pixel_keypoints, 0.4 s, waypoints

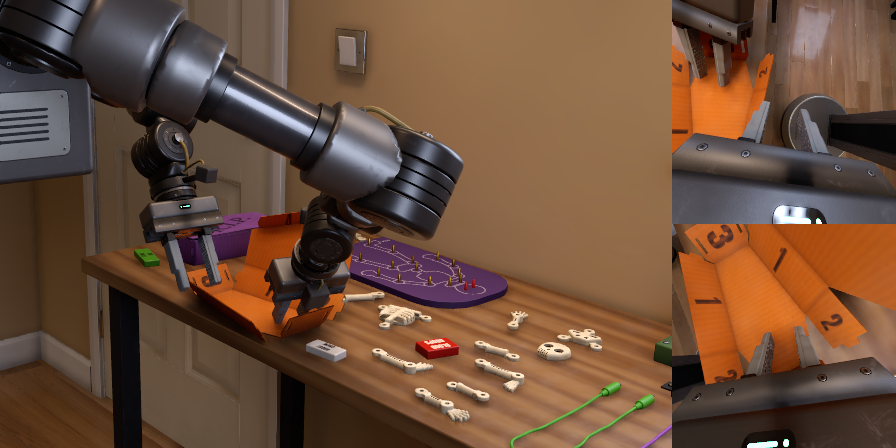R -69 135 1407, -29 61 73, 89 -10 44, 30. L -202 81 1359, 30 93 -23, -82 13 -55, 40. Base. Camera 1328, 3 -96 -27

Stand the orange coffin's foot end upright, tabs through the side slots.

R474571503438644502468637502 L323465547322572529379554548 B500500500
